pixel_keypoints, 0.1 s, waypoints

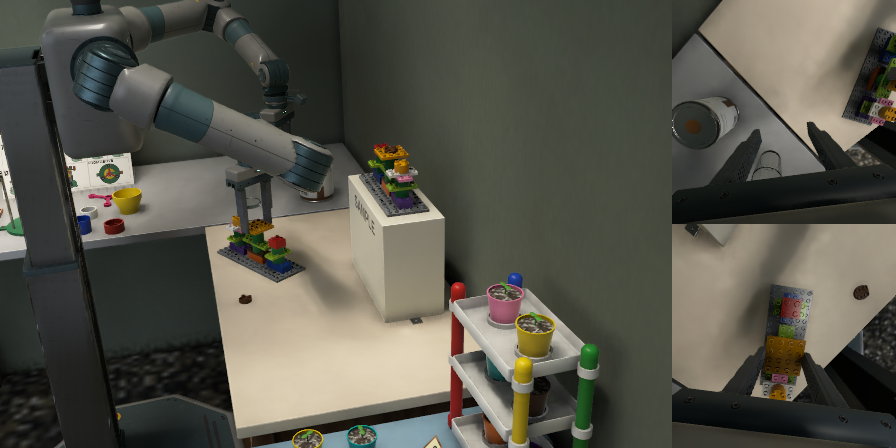R -206 -1 1988, 5 91 41, -72 32 -61, 63. L -158 -176 2208, 5 91 40, -37 39 -84, 80. Base. Camera 911, -5 -91 -41

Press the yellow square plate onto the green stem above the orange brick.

R416434500431492498410505501 L441347500437416500452399500 B500500500
